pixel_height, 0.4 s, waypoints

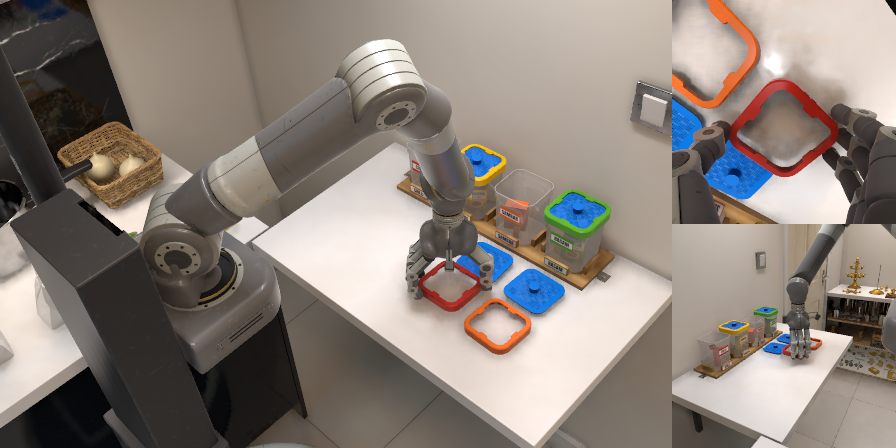R 109 1152 1057, 0 100 0, -99 0 14, 125, tips 0 -75 176, 30 63 178, 0 73 178, -30 63 179. Camera 1193, -8 67 74, 99 11 0

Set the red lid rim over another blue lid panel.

R477247065491493500484t500502501i500501500m500491501r500501499
